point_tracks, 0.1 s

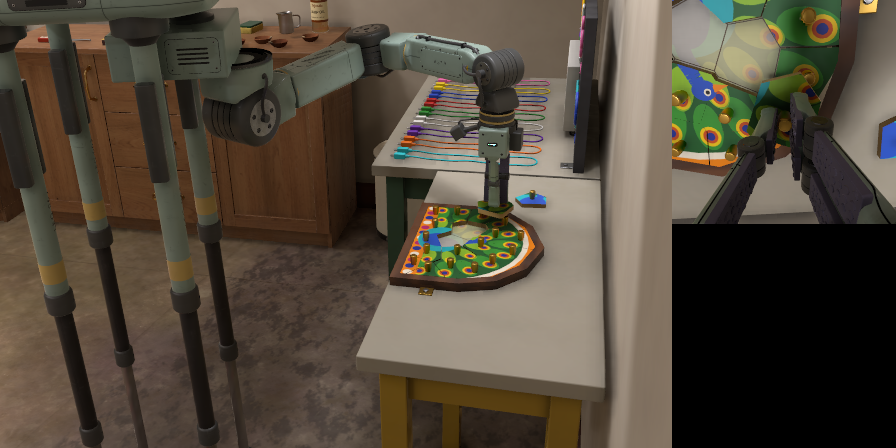R 304 -54 1509, 7 89 44, 34 -44 83, 10. Base. Camera 707, -5 -90 -44
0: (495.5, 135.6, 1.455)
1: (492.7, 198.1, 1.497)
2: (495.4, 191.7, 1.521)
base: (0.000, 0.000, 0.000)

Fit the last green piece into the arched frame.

0: (476.2, 141.7, 1.446)
1: (473.0, 203.4, 1.491)
2: (476.0, 199.2, 1.507)
